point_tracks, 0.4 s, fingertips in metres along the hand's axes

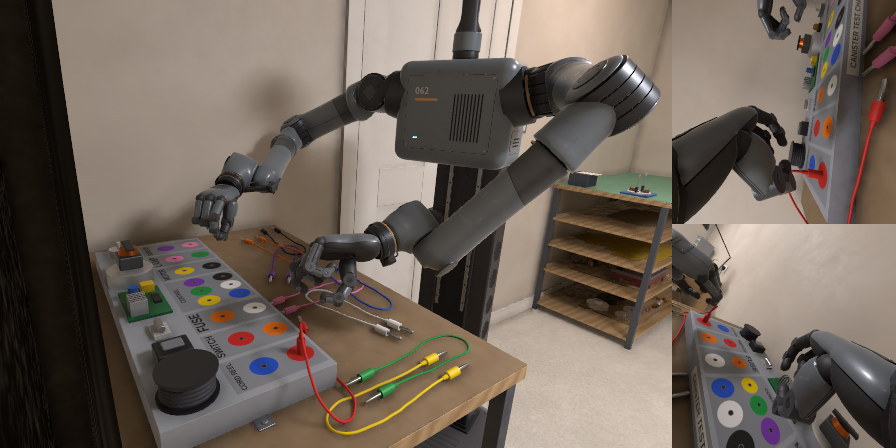R -247 31 830, -10 97 -24, -13 -25 -96, 9, tips 17 28 108, 26 64 109, 6 44 75, -13 40 67. L -38 117 645, -40 80 -45, 89 45 -2, 10, tips 17 -28 108, 26 -65 109, 6 -44 75, -13 -40 66. Base. Camera 408, 4 -96 -28
0: (223.8, 183.0, 0.859)
1: (217.0, 239.7, 0.844)
2: (211.2, 236.7, 0.816)
3 thumb: (0.017, 0.028, 0.108)
4 index: (0.026, 0.064, 0.109)
5 middle: (0.006, 0.044, 0.075)
6 ring: (-0.013, 0.040, 0.067)
10: (340.9, 235.4, 0.699)
11: (319.2, 300.7, 0.645)
12: (302.5, 292.3, 0.645)
13 thumb: (0.017, -0.028, 0.108)
14 index: (0.026, -0.065, 0.109)
15 middle: (0.006, -0.044, 0.075)
16 ring: (-0.013, -0.040, 0.066)
base: (0.000, 0.000, 0.000)

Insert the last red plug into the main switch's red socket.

0: (223.7, 183.0, 0.859)
1: (216.9, 239.8, 0.844)
2: (211.1, 236.7, 0.816)
3 thumb: (0.017, 0.028, 0.107)
4 index: (0.025, 0.064, 0.109)
10: (319.1, 213.7, 0.746)
11: (309.3, 279.1, 0.716)
12: (293.3, 274.5, 0.712)
13 thumb: (0.017, -0.028, 0.107)
14 index: (0.025, -0.065, 0.109)
16 ring: (-0.013, -0.040, 0.067)
